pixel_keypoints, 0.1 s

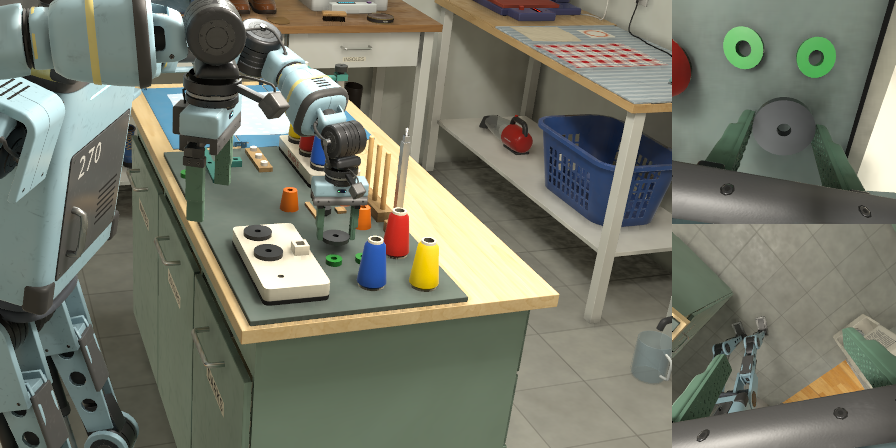R -159 -40 1244, -8 90 42, -17 41 -90, 110. L 0 19 2056, -7 90 43, -98 1 -18, 57. Base. Camera 936, 8 -90 -42

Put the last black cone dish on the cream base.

R376317500 L498417480478499480509497481 B500500500
